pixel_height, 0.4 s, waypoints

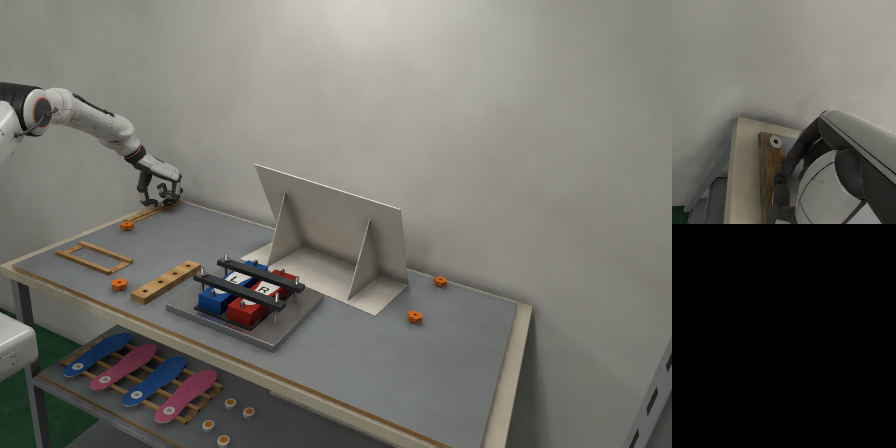R -492 662 1548, 0 100 0, 81 0 59, 5, tips 25 46 155, 26 83 157, 9 62 99, -14 57 88, -30 57 79. Base. Camera 683, 4 39 92, 99 -11 0

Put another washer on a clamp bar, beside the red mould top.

R160205022500500501496t500502499i500497499m500501496r500502497l500501497 B500500500
